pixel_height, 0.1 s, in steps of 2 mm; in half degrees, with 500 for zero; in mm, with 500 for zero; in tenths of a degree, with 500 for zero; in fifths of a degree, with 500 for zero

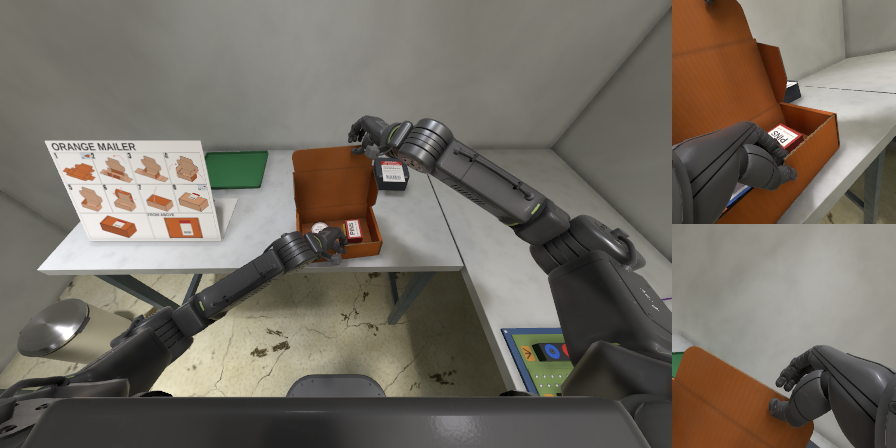R 44 307 485, -45 80 38, -17 -50 85, 17, tips 13 26 103, 18 54 105, 4 58 105, -10 58 103, -23 60 92. L 22 542 338, 43 90 3, -23 14 -96, 0, tips 14 -35 105, 18 -46 106, 5 -42 105, -10 -36 102, -23 -40 92. Base. Head 0 52. Camera 1449, 0 78 62, 100 0 0

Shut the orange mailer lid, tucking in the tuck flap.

R353149564500500500507t500494501i500504501m500499500r500500500l500500500 L343248453500500500500t498467480i498523488m500509495r500502499l501500500 B500500500
